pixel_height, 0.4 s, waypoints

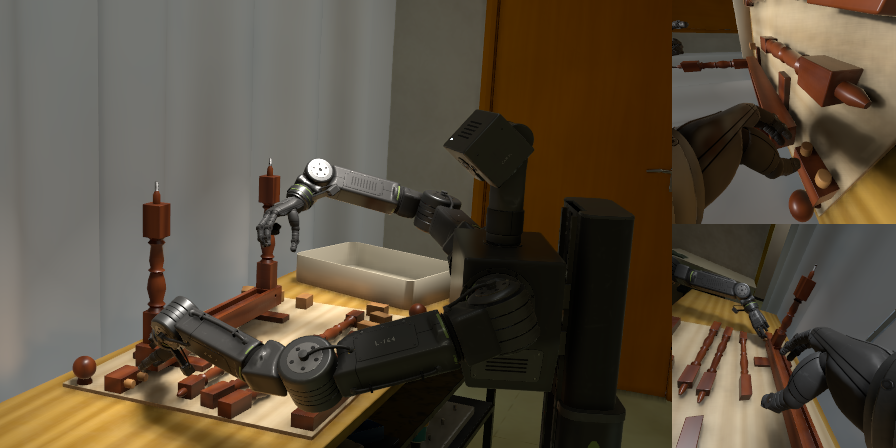R -105 421 1927, -2 92 -39, -80 -25 -54, 58, tips 13 4 104, 20 75 105, 5 75 105, -9 33 56, -18 33 50. L -332 600 1638, -69 67 28, -38 0 -92, 27, tips 13 -20 105, 20 -59 105, 5 -59 105, -8 -34 56, -18 -33 50. Base. Camera 658, 1 19 98, 100 -4 0

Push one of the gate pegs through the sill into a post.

R279244238500500500501i500501500m500500500r500500500l500500499 L146367047500500500499t500500500i500500500m500500500r500500500l500500500 B500500500
